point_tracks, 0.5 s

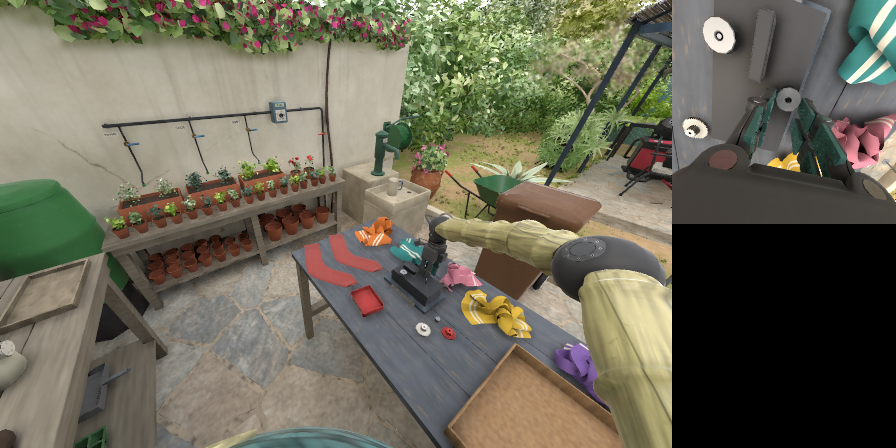R 393 204 961, 0 83 56, 83 -31 46, 31. Base. Camera 811, 0 -83 -56
0: (433.4, 249.2, 0.894)
1: (422.7, 273.0, 0.949)
2: (430.3, 268.1, 0.973)
base: (0.000, 0.000, 0.000)

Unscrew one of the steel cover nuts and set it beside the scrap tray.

0: (424.9, 243.5, 0.924)
1: (415.1, 267.0, 0.979)
2: (422.6, 262.4, 1.003)
base: (0.000, 0.000, -0.001)
